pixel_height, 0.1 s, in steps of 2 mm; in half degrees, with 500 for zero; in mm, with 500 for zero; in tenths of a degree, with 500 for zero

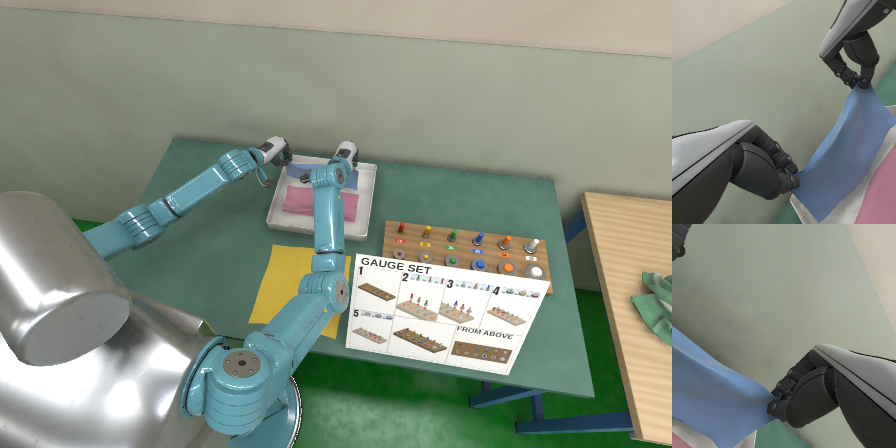R 33 835 720, 26 90 35, 27 -42 87, 0, tips 16 32 124, 21 46 124, 5 46 125. L -168 847 751, 26 91 33, -44 42 -80, 0, tips 15 -36 125, 22 -50 125, 5 -49 124. Base. Camera 1834, -2 86 52, 100 2 0

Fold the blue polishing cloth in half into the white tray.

R352161496500500500500t501509498i499493498m500498498 L288157489500500500500t501489496i499507497m500500500 B500500500
